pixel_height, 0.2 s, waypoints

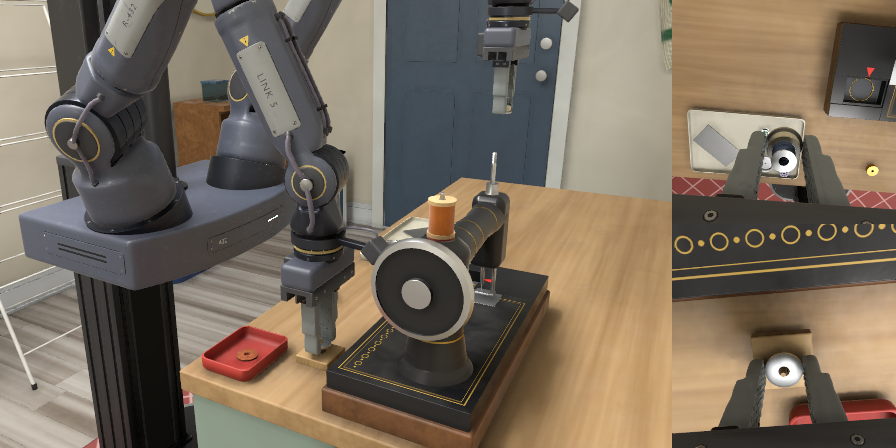R -25 400 710, 0 100 0, -49 0 -87, 29. L 273 133 992, 0 100 0, -49 0 -87, 29. Base. Camera 434, 0 32 95, 100 1 0

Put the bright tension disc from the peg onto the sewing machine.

R320323054500500500492 L502104301500500500490
